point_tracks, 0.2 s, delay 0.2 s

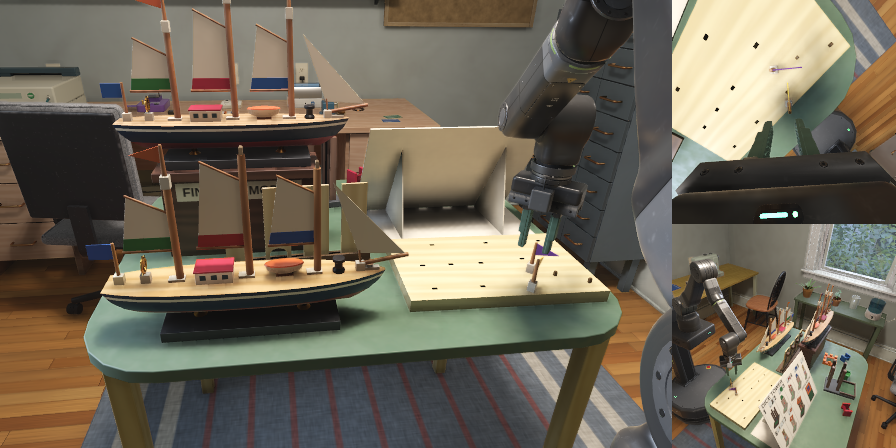R 359 34 841, -2 90 44, 80 28 -53, 32. Base. Camera 524, 2 -90 -44
0: (549.1, 179.0, 0.788)
1: (519.7, 237.4, 0.855)
2: (549.1, 246.0, 0.827)
base: (0.000, 0.000, 0.000)

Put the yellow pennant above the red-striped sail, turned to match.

0: (554.8, 185.0, 0.794)
1: (525.5, 242.5, 0.861)
2: (554.9, 251.1, 0.833)
